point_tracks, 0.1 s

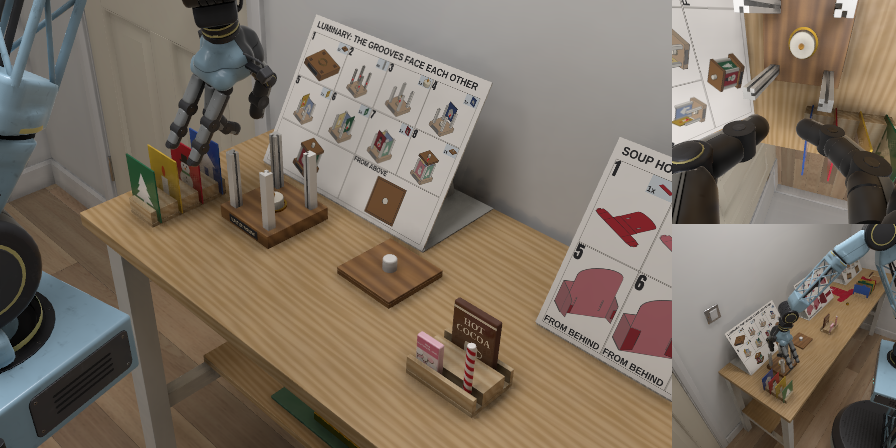R -157 -183 1482, 11 64 76, -73 57 -38, 26, tips 0 -27 176, 30 125 157, 0 22 178, -30 125 157. Camera 875, -1 -82 -57
0: (228.1, 59.8, 1.391)
1: (252.8, 108.3, 1.490)
2: (232.2, 122.3, 1.473)
3: (0.000, -0.027, 0.176)
4: (0.030, 0.125, 0.157)
5: (0.000, 0.022, 0.178)
6: (-0.030, 0.125, 0.157)

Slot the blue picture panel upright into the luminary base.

0: (204.9, 57.4, 1.428)
1: (227.0, 106.8, 1.526)
2: (211.0, 117.4, 1.511)
3: (0.000, -0.021, 0.176)
5: (0.000, 0.017, 0.178)
6: (-0.030, 0.124, 0.158)
